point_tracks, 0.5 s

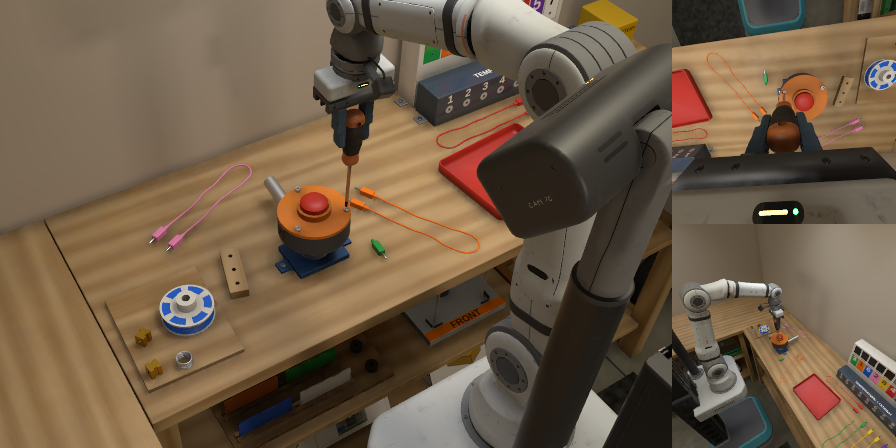R 24 -138 1259, -3 70 71, -87 34 -37, 31. Base. Camera 1920, 2 -71 -71
0: (353.8, 67.4, 1.174)
1: (364.7, 128.0, 1.269)
2: (335.8, 138.1, 1.250)
base: (0.000, 0.000, 0.000)

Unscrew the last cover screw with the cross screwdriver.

0: (350.2, 66.9, 1.174)
1: (358.1, 138.1, 1.251)
2: (336.1, 127.2, 1.268)
